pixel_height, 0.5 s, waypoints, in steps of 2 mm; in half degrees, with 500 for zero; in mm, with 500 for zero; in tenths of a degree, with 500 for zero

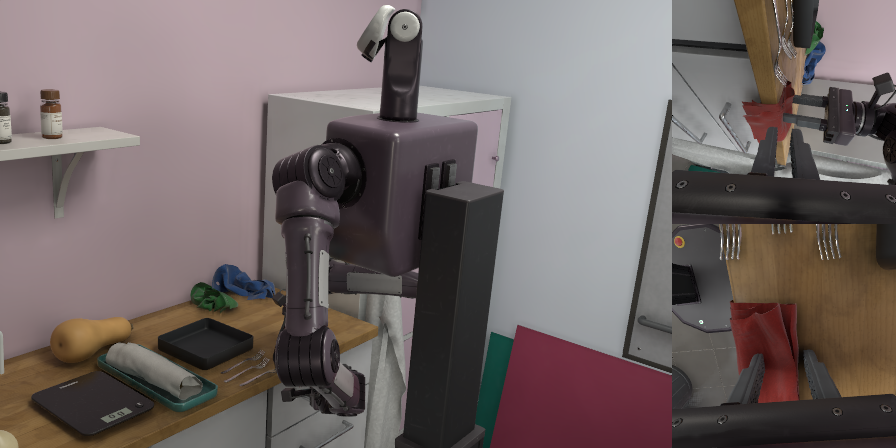R -37 814 1708, -1 100 -3, -76 1 65, 42. L -9 795 1541, -25 21 94, -5 -98 20, 14. Base. Camera 1708, 2 27 96, 100 -6 0

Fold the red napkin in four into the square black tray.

R302346445500500500488 L311369456 B500500500
